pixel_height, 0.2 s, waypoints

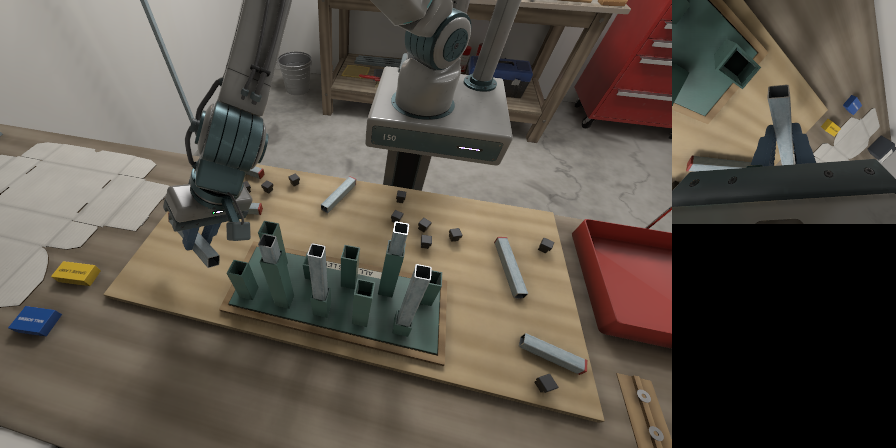R -237 430 318, -48 87 -5, -70 -42 -58, 20. Base. Camera 559, -1 77 63, 100 1 0

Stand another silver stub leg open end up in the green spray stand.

R211222174474506500480 B500500500
